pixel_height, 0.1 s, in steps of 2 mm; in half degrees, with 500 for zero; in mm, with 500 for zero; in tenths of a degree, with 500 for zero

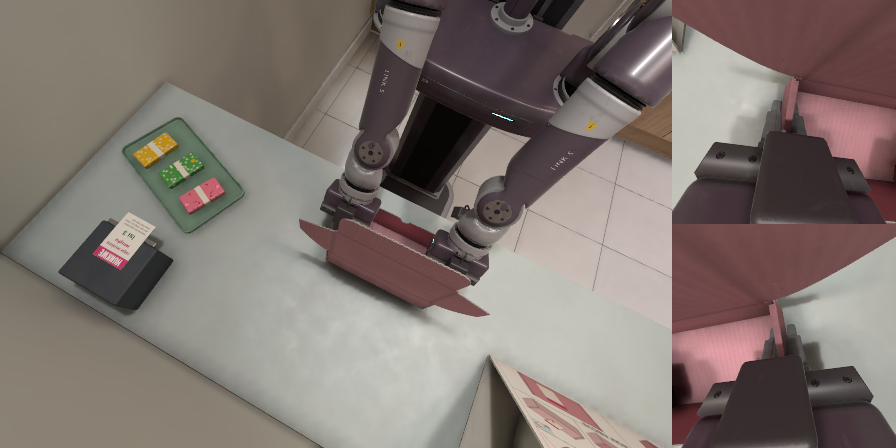R 40 618 200, -23 87 -45, -89 0 46, 11. L 225 618 106, -22 86 -45, -90 0 45, 11. Base. Camera 1488, 6 93 36, 100 -7 0

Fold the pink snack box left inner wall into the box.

R334241434498500501519 L429289432498500501519 B500500500
